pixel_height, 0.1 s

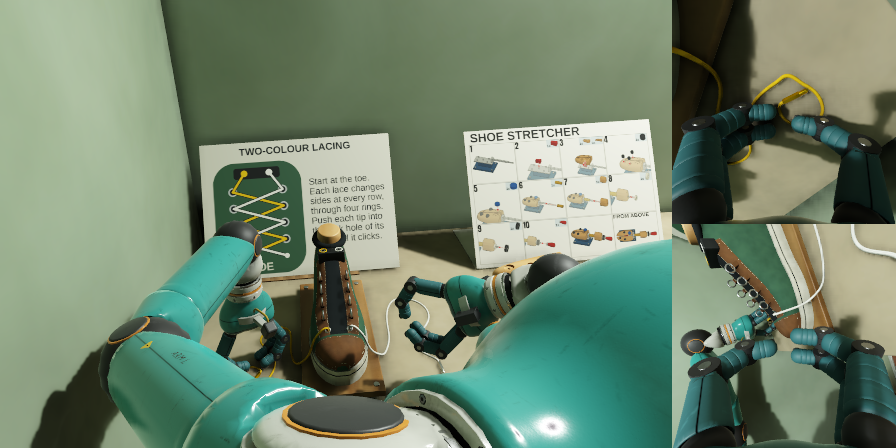R 81 501 677, -79 50 35, 43 86 -27, 13, tips 0 -15 130, 12 14 130, -12 14 130. L -168 609 718, 0 100 -1, -82 -1 -57, 15, tips 0 16 129, 12 -16 131, -12 -16 131. Base. Camera 613, -2 44 90, 100 5 0

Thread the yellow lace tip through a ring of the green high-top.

R403322112500500500501t500500500i500500500m500500500 L255366007500513499500t500500500i500500500m500500500 B500500500
